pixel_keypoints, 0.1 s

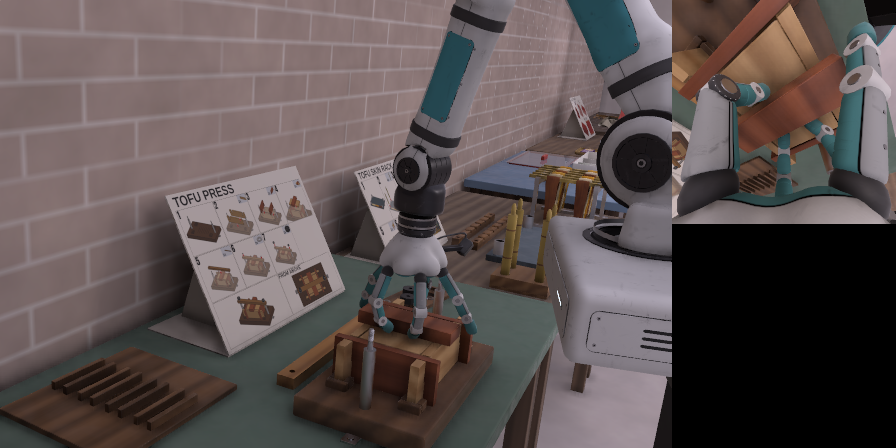R 116 157 1140, -6 96 26, -47 21 -86, 58, tips 0 -39 146, 96 -31 142, 21 29 146, -21 29 146, -90 -29 144. Base. Camera 563, 7 -96 -26

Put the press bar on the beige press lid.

R578525496579621495562642498t500500501i517494487m500500501r500500501l477492485 B500500500
